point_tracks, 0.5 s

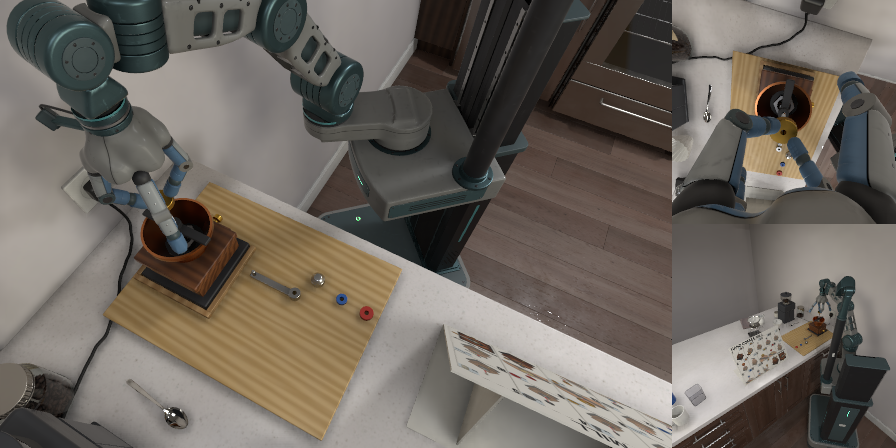R -271 -45 650, -1 51 86, 86 -43 26, 21, tips 0 -20 156, 97 0 155, 0 20 156, -98 0 156. Base. Camera 1699, 1 -50 -87
0: (121.6, 139.8, 0.546)
1: (141.7, 199.0, 0.644)
2: (167.8, 187.8, 0.655)
3: (0.000, -0.020, 0.156)
4: (0.097, 0.000, 0.155)
5: (0.000, 0.020, 0.156)
6: (-0.098, 0.000, 0.156)
base: (0.000, 0.000, 0.000)

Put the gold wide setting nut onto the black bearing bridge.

0: (124.2, 144.3, 0.553)
1: (148.4, 200.2, 0.653)
2: (165.0, 193.1, 0.660)
3: (0.000, -0.012, 0.152)
4: (0.097, 0.000, 0.156)
5: (0.000, 0.007, 0.149)
